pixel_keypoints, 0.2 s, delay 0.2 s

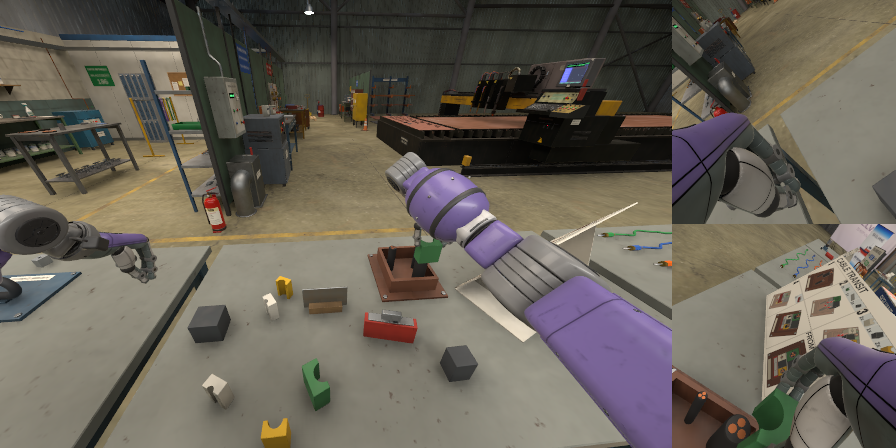R 255 47 603, 0 86 51, 100 -4 7, 51, tips 15 13 124, 24 79 125, 6 79 125, -11 42 56. L -419 115 491, 0 86 51, 5 51 -86, 0, tips 15 -44 124, 24 -53 126, 6 -51 125, -10 -41 60. Base. Head -5 31. Camera 520, 0 -86 -51

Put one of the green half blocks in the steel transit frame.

R602464510582524509602524507t503536491i498480496m499483495r500500500 L285507513308580510313571510t500497499i500502499m500502499r500500500 B500500500
